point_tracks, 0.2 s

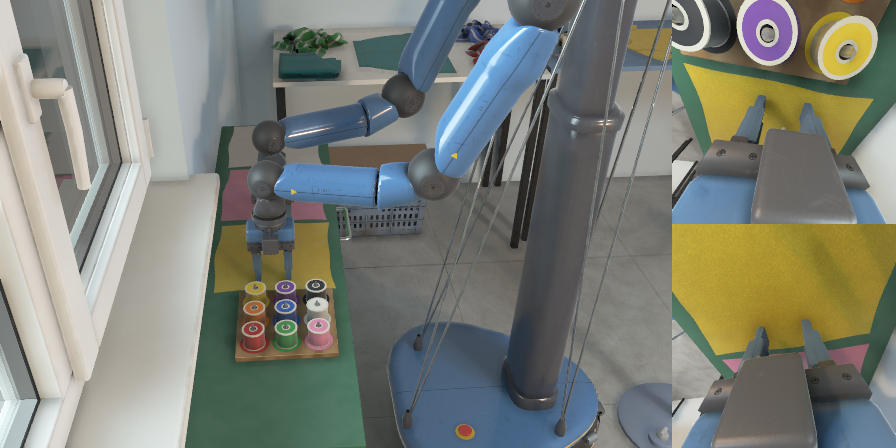R -141 2 1648, 1 83 55, -100 4 -5, 49. L -131 102 1494, 1 84 55, -100 4 -4, 51. Base. Camera 1682, 0 -83 -55
0: (271.1, 178.6, 1.582)
1: (288.9, 223.1, 1.650)
2: (259.0, 224.3, 1.647)
10: (269.0, 223.8, 1.429)
11: (255.5, 272.5, 1.493)
12: (289.6, 270.9, 1.496)
base: (0.000, 0.000, 0.000)

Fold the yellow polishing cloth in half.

0: (271.1, 180.2, 1.584)
1: (288.9, 224.6, 1.652)
2: (259.1, 225.8, 1.649)
10: (269.2, 226.6, 1.432)
11: (255.7, 274.9, 1.497)
12: (289.7, 273.5, 1.499)
